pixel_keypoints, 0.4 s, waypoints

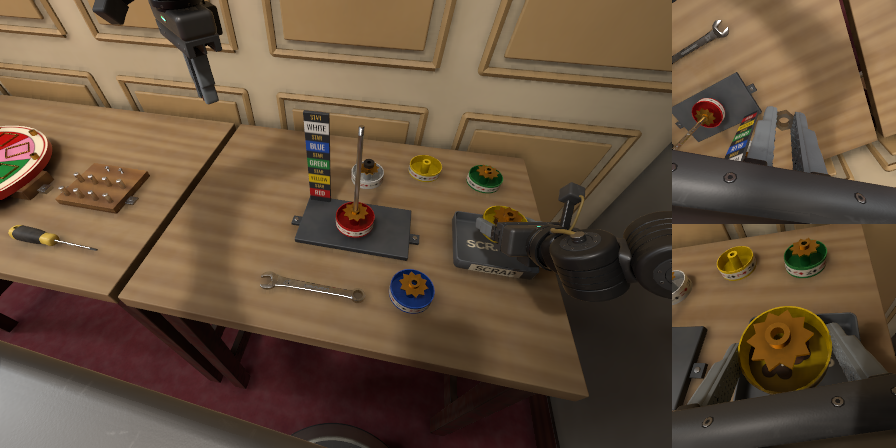R 331 0 614, 0 -26 97, 100 0 0, 83. L -207 -211 501, 0 64 77, -62 -60 50, 16. Base. Head 15 50. Camera 567, 0 -64 -77

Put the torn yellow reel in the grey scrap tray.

R689563597634530580680529578 L342170500368298492373305508 B500500500
